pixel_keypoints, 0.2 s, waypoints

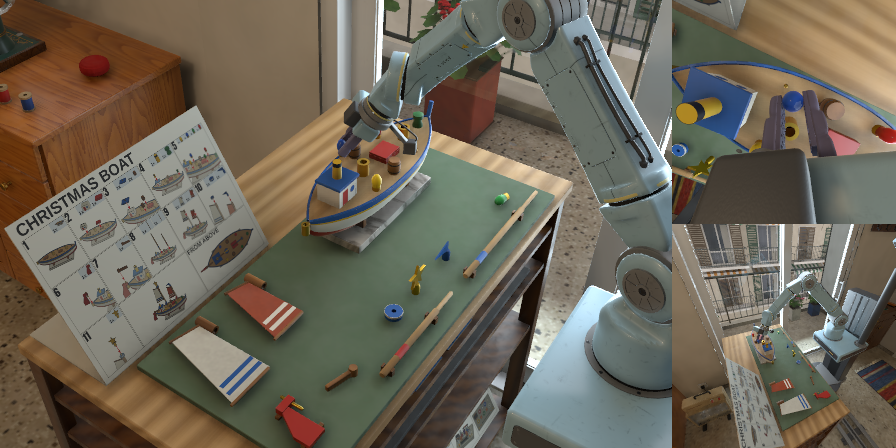R 17 -142 1528, -55 58 61, 1 -72 69, 18. Base. Camera 1054, 0 -76 -65

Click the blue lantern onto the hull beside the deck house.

R539346506500410509501395505 B500501500
